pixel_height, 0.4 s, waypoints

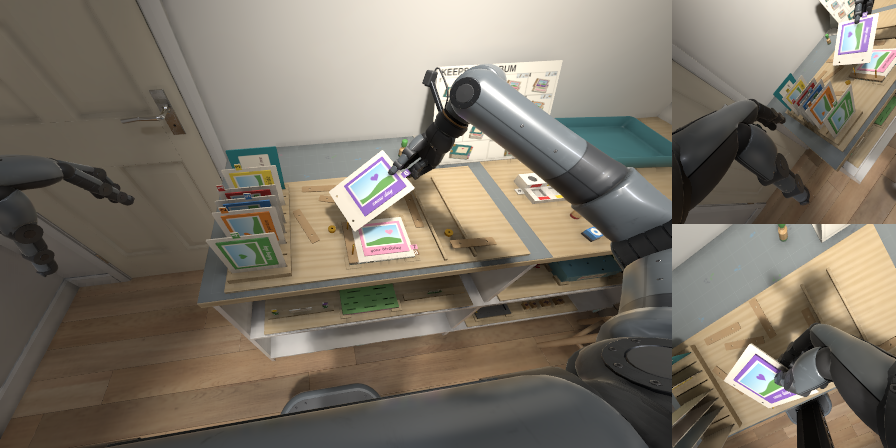R 139 388 463, -78 54 -30, 40 81 42, 0, tips 17 39 123, 24 55 125, 6 55 124, -14 42 56. L -336 266 203, 0 100 0, -21 0 -98, 96, tips 17 13 122, 29 -106 123, 6 -107 125, -18 -107 121. Base. Head -8 52. Camera 573, 0 79 62, 100 0 0

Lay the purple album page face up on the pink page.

R418209119465538525500t504527488i499485493m500488494r500500500 L084226307500500500500t500500500i500500500m500500500r500500500 B500500500
